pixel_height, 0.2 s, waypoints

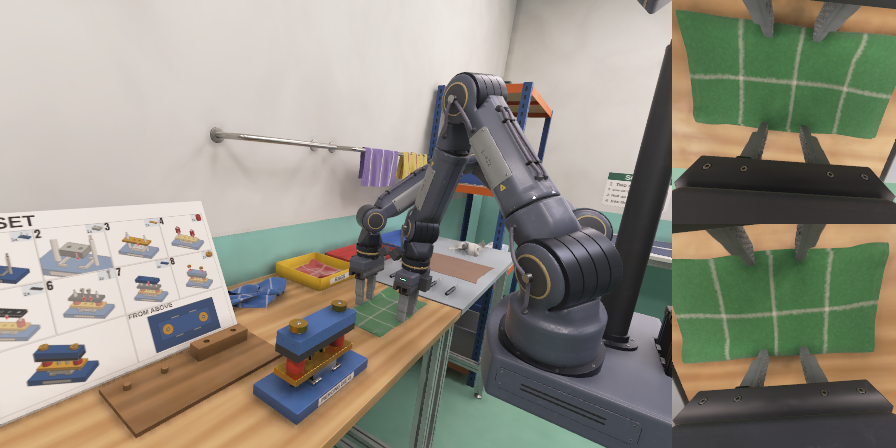R 115 388 901, 3 100 -2, -60 0 -80, 44. L 215 388 826, -3 100 2, 60 0 80, 45. Base. Camera 406, 2 20 98, 100 -9 0

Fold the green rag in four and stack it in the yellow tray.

R364298013 L405313014 B500500500
